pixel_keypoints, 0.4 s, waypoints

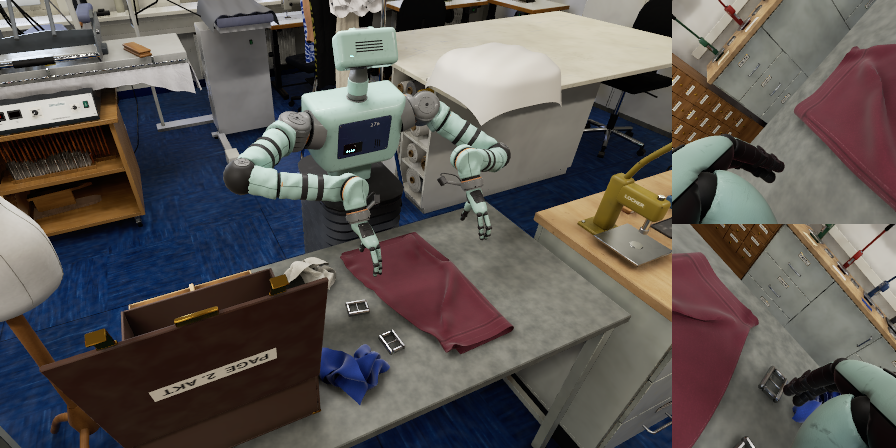R 92 99 1176, 1 79 61, 39 56 -73, 81, tips 13 -11 103, 18 89 104, 4 90 105. L 409 9 1282, 2 79 61, -38 -56 74, 81, tips 13 11 103, 18 -89 104, 4 -90 106. Base. Camera 935, -2 -80 -61

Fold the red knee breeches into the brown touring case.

R562540543551571538569605540t500500500i500500500m500500501 L625510502610542501629573500t500500500i500501500m500500500 B500500500
